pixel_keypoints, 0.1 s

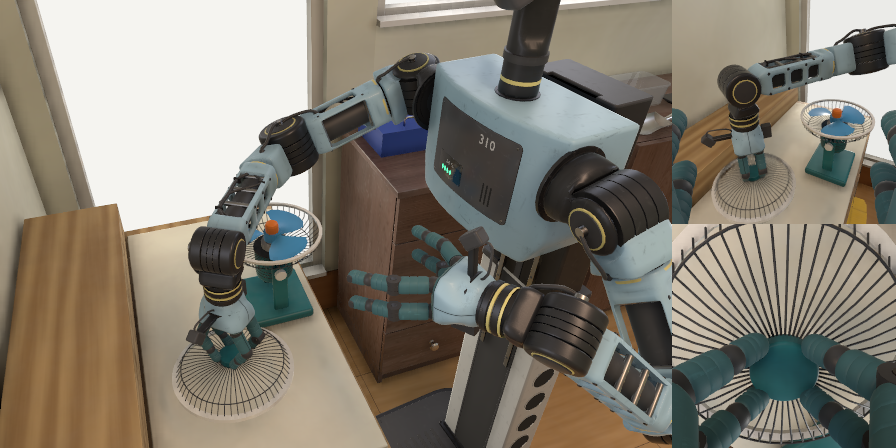R -178 217 948, -2 81 59, -92 -25 31, 18, tips 20 -16 129, 19 18 130, -19 18 130, -19 -18 130. L 71 54 706, -75 -27 60, 66 -40 64, 112, tips 19 66 131, 19 -66 131, -19 -66 131, -19 66 131. Base. Camera 883, 2 -81 -59

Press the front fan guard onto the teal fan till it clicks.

R386575468399660473387653468t499521490i500465480m500464479r500536479 L639611500
